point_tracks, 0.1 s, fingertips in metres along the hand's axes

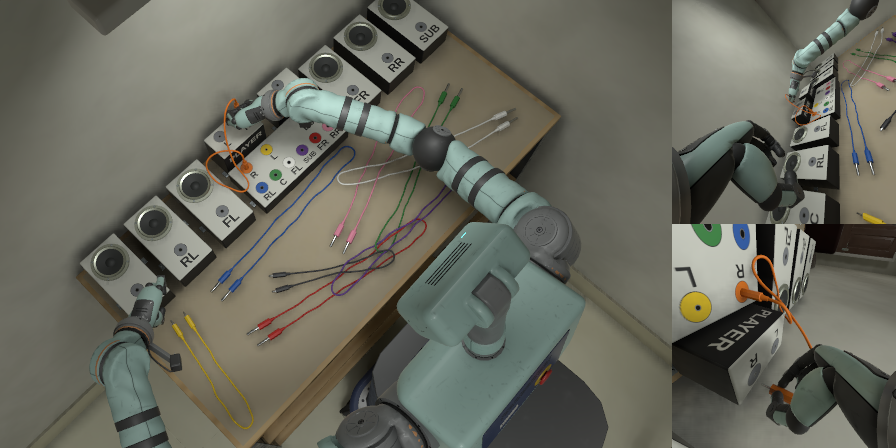R -228 -258 1458, -52 -40 76, -77 60 -21, 3, tips 15 26 92, 16 45 93, 5 38 53. L -324 144 1215, 2 8 100, -4 100 -8, 12, tips 14 -22 90, 14 -57 91, 6 -37 62. Base. Camera 1421, 0 -34 -94
0: (256.3, 123.5, 1.368)
1: (237.8, 105.4, 1.461)
2: (229.6, 111.1, 1.456)
3 thumb: (0.015, 0.026, 0.092)
4 index: (0.016, 0.045, 0.093)
5 middle: (0.005, 0.038, 0.053)
10: (142.3, 302.3, 1.095)
11: (161.8, 308.5, 1.213)
12: (162.9, 291.3, 1.216)
13 thumb: (0.014, -0.022, 0.090)
14 index: (0.014, -0.057, 0.091)
15 middle: (0.006, -0.037, 0.062)
base: (0.000, 0.000, 0.000)

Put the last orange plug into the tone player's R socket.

0: (256.4, 124.2, 1.372)
1: (237.4, 106.5, 1.465)
2: (230.2, 111.5, 1.460)
3 thumb: (0.017, 0.044, 0.082)
4 index: (0.019, 0.029, 0.081)
5 middle: (0.005, 0.038, 0.052)
10: (142.4, 302.3, 1.095)
11: (161.8, 308.6, 1.213)
12: (162.9, 291.2, 1.216)
